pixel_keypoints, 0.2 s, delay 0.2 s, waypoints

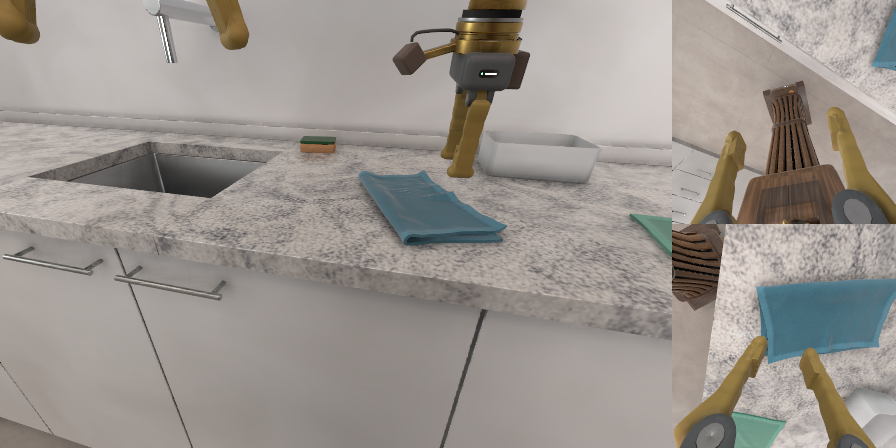R 159 -88 402, 0 83 56, 15 -56 82, 43. L -122 -124 190, -1 89 46, 86 -23 46, 100. Camera 1206, 1 -88 -47

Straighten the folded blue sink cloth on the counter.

R656265531629426529635404508 L223045498399211499172191499
